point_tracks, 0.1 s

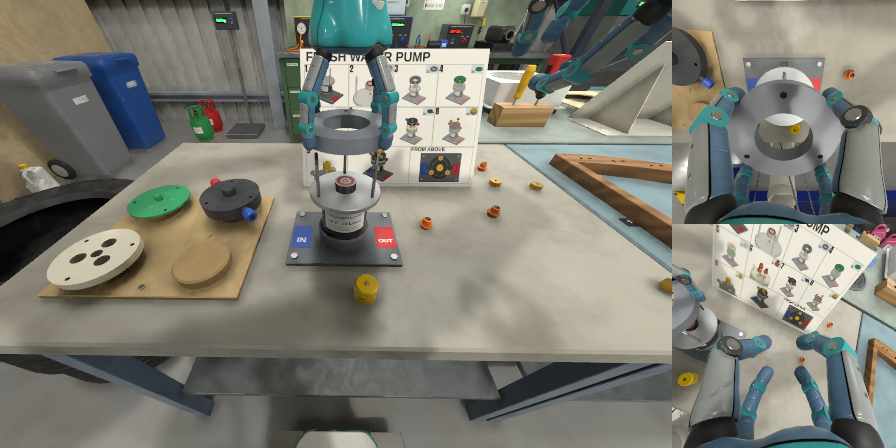R 219 -174 230, -10 5 99, 94 32 7, 40, tips 0 -27 123, 27 0 123, 0 27 123, -27 0 123. L 14 -127 287, 0 74 68, 72 -47 51, 108, tips 0 60 125, 61 0 125, 0 -61 125, -60 0 125. Base. Head 1 42. Camera 313, 0 -74 -67
0: (801.9, -141.3, 0.111)
1: (522.7, 42.1, 0.228)
2: (573.9, 64.4, 0.232)
3: (0.000, -0.027, 0.123)
4: (0.027, 0.000, 0.123)
5: (0.000, 0.027, 0.123)
6: (-0.027, 0.000, 0.123)
10: (349.6, -11.0, 0.206)
11: (376.7, 113.0, 0.320)
12: (306.9, 137.7, 0.255)
13: (0.000, 0.060, 0.125)
14: (0.061, 0.000, 0.125)
15: (0.000, -0.061, 0.125)
16: (-0.060, 0.000, 0.125)
base: (0.000, 0.000, 0.000)
head: (0.012, 0.738)

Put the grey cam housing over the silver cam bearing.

0: (802.8, -141.6, 0.111)
1: (522.8, 42.0, 0.228)
2: (574.3, 64.4, 0.232)
10: (350.6, -8.6, 0.209)
11: (373.9, 114.8, 0.319)
12: (313.0, 136.5, 0.261)
13: (0.000, 0.029, 0.123)
14: (0.013, 0.000, 0.119)
15: (0.001, -0.013, 0.119)
16: (-0.013, 0.000, 0.119)
